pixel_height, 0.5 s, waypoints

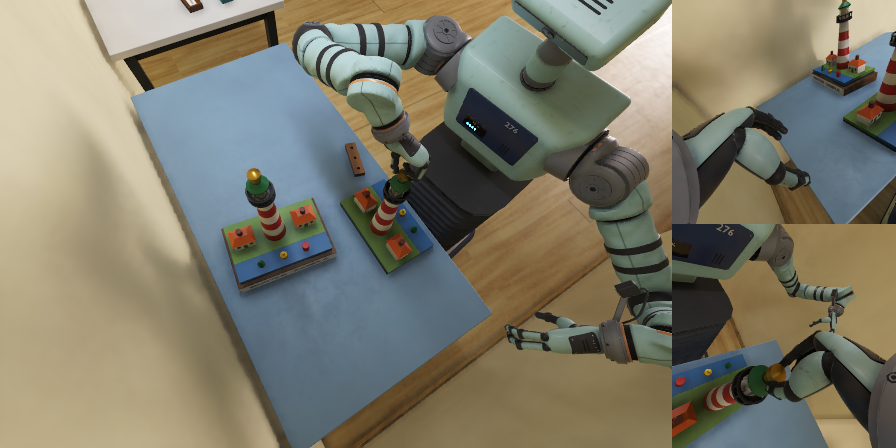R 164 517 333, 0 100 0, 85 0 -53, 12, tips 13 22 104, 12 57 106, 5 37 62. L 400 599 51, -17 90 40, 92 0 40, 59, tips 12 -4 104, 18 -76 105, 4 -75 105. Base. Camera 819, 4 92 39, 100 -5 0

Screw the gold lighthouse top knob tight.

R403173301500559501488t501516495i503480492m500500497 L525322220500500500501t500500500i500500500m500500500 B500500500
